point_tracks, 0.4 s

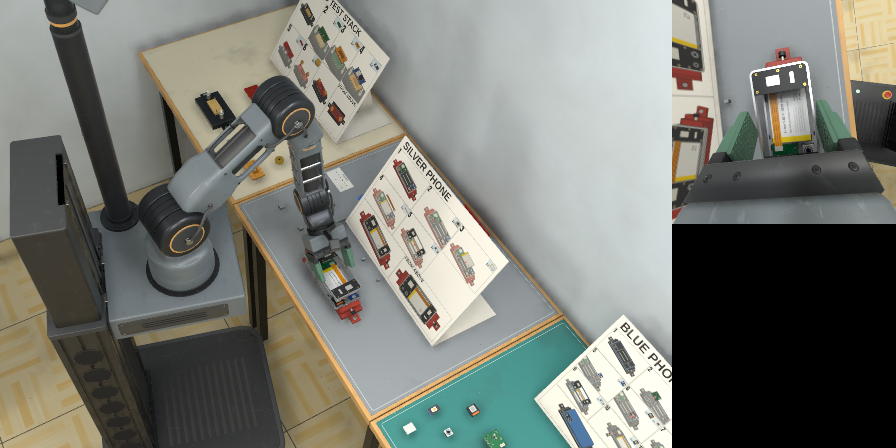R -4 108 1785, 28 90 33, -85 40 -35, 73. Base. Camera 1560, 6 -60 -80
0: (319.0, 222.8, 1.746)
1: (349.4, 259.3, 1.801)
2: (317.1, 275.2, 1.769)
base: (0.000, 0.000, 0.000)

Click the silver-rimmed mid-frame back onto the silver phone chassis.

0: (319.9, 229.0, 1.753)
1: (347.7, 266.7, 1.805)
2: (319.6, 280.0, 1.778)
